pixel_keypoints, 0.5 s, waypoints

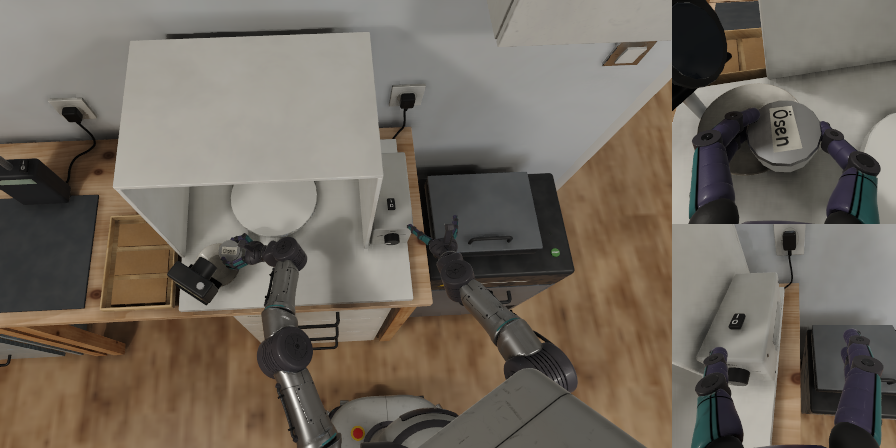R 211 1 1072, -14 -63 77, 99 -14 6, 83, tips 0 -50 96, 8 49 97, -8 49 97. L -250 64 1169, -87 -2 49, 24 -89 39, 43, tips 0 29 96, 8 -23 96, -8 -27 97. Camera 2072, 1 -35 -93

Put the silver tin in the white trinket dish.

Rt500500500i500500500m500500500 L429548507390533503384561508t500488498i500505499m500515498
